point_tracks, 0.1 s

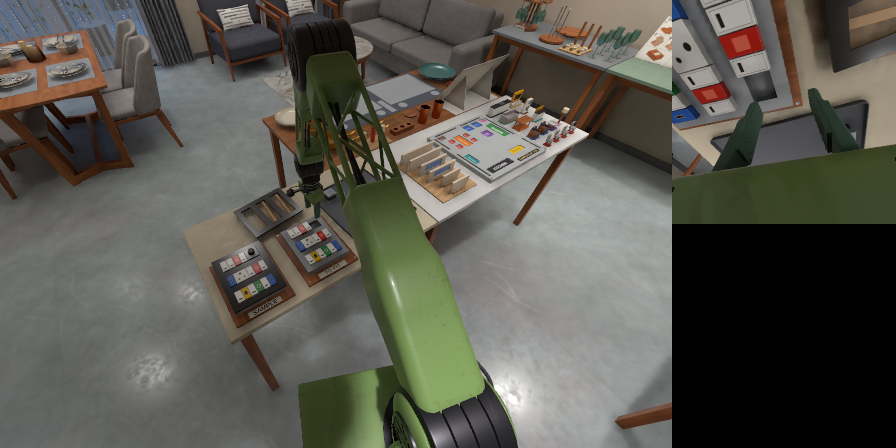R -95 -51 1248, 0 66 75, -57 -62 54, 60. Head -11 49. Camera 987, 0 -66 -75
0: (310.0, 188.5, 1.158)
1: (317.0, 216.3, 1.227)
2: (306.7, 204.6, 1.270)
head: (-0.184, 0.854)

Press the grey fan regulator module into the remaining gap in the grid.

0: (316.6, 178.6, 1.194)
1: (323.2, 206.1, 1.263)
2: (312.8, 195.1, 1.306)
head: (-0.185, 0.854)
